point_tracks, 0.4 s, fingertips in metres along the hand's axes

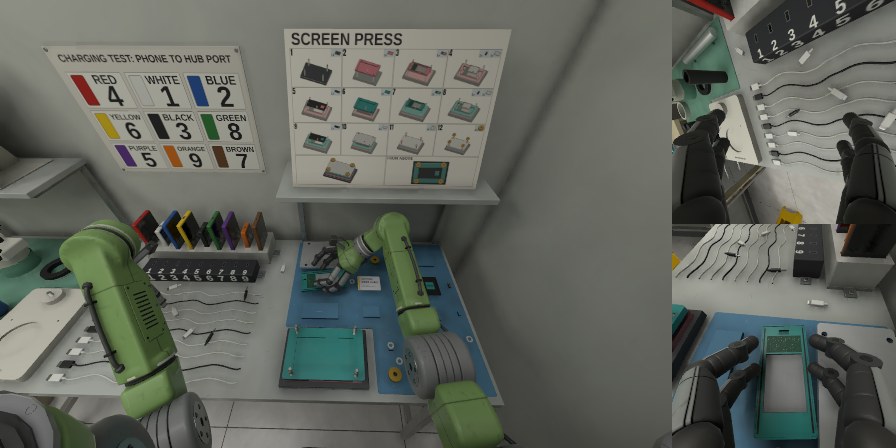R -46 150 731, -74 55 39, -11 -67 73, 55, tips 18 -35 146, 18 36 147, -18 37 147, -18 -37 147. L -490 164 583, -47 49 74, 81 57 13, 126, tips 18 74 147, 18 -74 146, -18 -74 146, -18 74 147. Base. Camera 646, 0 -74 -68
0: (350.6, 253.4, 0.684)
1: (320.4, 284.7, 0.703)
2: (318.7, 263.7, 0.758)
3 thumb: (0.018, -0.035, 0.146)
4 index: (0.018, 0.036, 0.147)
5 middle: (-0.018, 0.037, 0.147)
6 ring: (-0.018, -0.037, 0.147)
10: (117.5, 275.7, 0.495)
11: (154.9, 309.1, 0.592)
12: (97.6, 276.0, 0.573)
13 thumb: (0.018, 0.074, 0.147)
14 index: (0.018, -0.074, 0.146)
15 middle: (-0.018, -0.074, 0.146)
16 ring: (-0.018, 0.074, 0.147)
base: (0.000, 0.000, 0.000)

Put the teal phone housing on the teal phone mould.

0: (350.6, 253.5, 0.684)
1: (320.2, 282.7, 0.708)
2: (318.8, 265.6, 0.753)
3 thumb: (0.018, -0.030, 0.146)
4 index: (0.018, 0.028, 0.146)
5 middle: (-0.018, 0.032, 0.146)
6 ring: (-0.018, -0.032, 0.146)
10: (117.5, 275.7, 0.495)
11: (154.9, 309.1, 0.593)
12: (97.6, 276.0, 0.573)
15 middle: (-0.018, -0.074, 0.147)
